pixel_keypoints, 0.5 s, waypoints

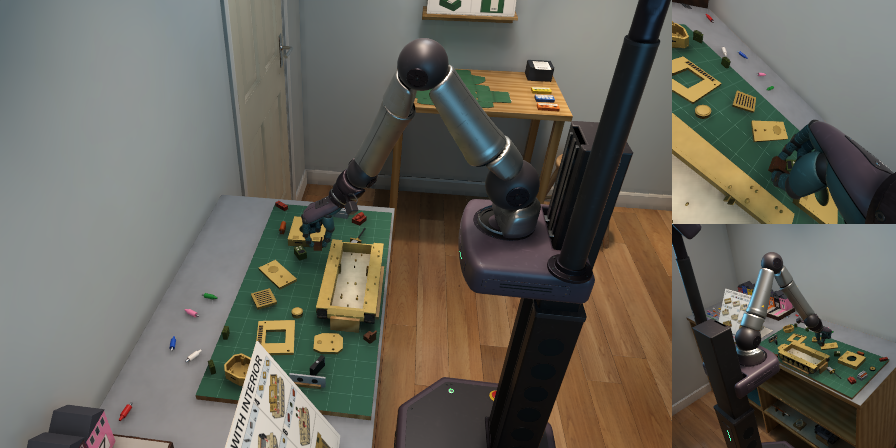R -50 49 1477, -1 81 58, -100 -1 0, 8, tips 15 30 124, 16 61 126, 6 45 63, -10 43 56, -22 42 50. Base. Camera 1010, 0 -82 -58

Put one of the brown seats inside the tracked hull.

R491489466494545470488549463t501516496i503483494m500500500r500500500l501500500 B500500500
